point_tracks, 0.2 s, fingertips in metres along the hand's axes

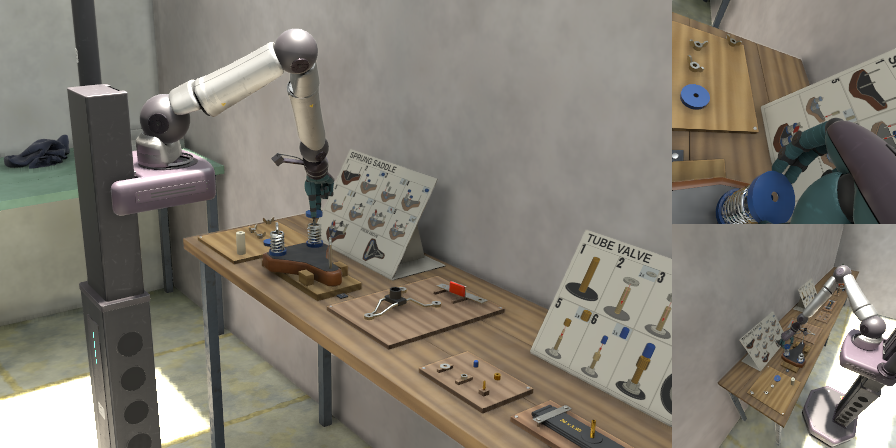R -60 -40 2352, 3 95 32, 6 -32 94, 42, tips 15 13 125, 24 70 125, 6 69 125, -10 41 59, -21 40 53. Base. Camera 867, -1 -95 -32
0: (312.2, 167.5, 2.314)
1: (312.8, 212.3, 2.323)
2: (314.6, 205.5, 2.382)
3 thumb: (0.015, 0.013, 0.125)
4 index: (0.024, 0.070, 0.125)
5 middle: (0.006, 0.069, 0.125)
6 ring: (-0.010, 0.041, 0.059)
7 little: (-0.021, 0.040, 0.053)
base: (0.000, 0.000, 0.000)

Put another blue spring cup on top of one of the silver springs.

0: (311.8, 169.5, 2.318)
1: (313.0, 213.5, 2.333)
2: (314.4, 208.5, 2.378)
3 thumb: (0.015, 0.020, 0.123)
4 index: (0.023, 0.067, 0.124)
5 middle: (0.006, 0.067, 0.124)
6 ring: (-0.010, 0.041, 0.058)
